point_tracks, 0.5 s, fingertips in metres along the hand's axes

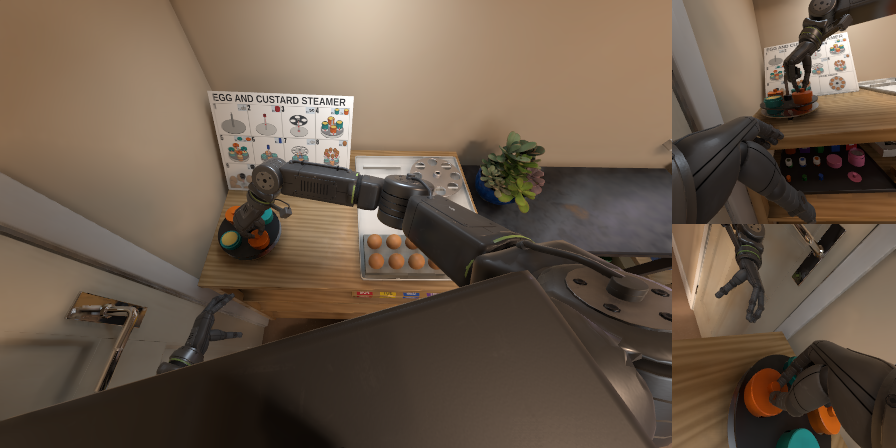R -225 29 626, -1 51 86, -87 41 -25, 2, tips 13 28 104, 13 47 105, 6 37 53, -8 36 47, -18 35 43. L -265 238 581, 48 4 87, 33 92 -22, 81, tips 13 10 103, 18 -89 104, 3 -90 105, -11 -90 102, -24 -88 86. Base. Head -15 60. Camera 631, 0 -50 -87
0: (239.3, 209.4, 0.523)
1: (258.4, 231.7, 0.629)
2: (250.8, 235.0, 0.624)
3 thumb: (0.013, 0.028, 0.104)
4 index: (0.013, 0.047, 0.105)
5 middle: (0.006, 0.037, 0.053)
6 ring: (-0.008, 0.036, 0.047)
7 little: (-0.018, 0.035, 0.043)
10: (183.3, 332.8, 0.476)
11: (237.7, 334.5, 0.570)
12: (228.6, 295.5, 0.593)
13 thumb: (0.013, 0.010, 0.103)
14 index: (0.018, -0.089, 0.104)
15 middle: (0.003, -0.090, 0.105)
16 ring: (-0.011, -0.090, 0.102)
17 little: (-0.024, -0.088, 0.086)
base: (0.000, 0.000, 0.000)
head: (-0.260, 1.047)

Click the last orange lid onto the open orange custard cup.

0: (238.2, 207.0, 0.515)
1: (257.2, 230.2, 0.621)
2: (250.2, 233.2, 0.616)
3 thumb: (0.013, 0.033, 0.103)
4 index: (0.015, 0.042, 0.103)
5 middle: (0.006, 0.037, 0.054)
6 ring: (-0.009, 0.036, 0.048)
7 little: (-0.017, 0.035, 0.044)
10: (183.2, 332.6, 0.476)
11: (237.6, 334.4, 0.570)
12: (228.5, 295.3, 0.592)
